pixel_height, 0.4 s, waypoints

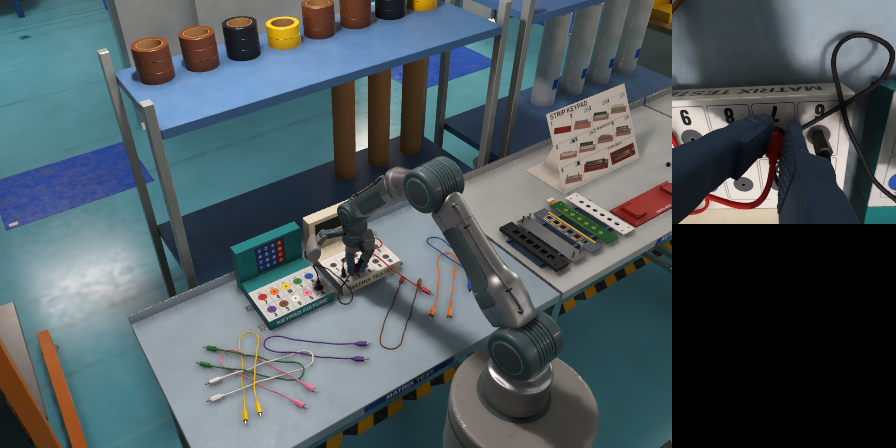R 10 1292 1380, -3 99 10, -98 -1 -22, 11. Base. Camera 1347, -2 63 78, 100 3 0

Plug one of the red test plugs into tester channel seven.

R352269055498500499489 B500500500
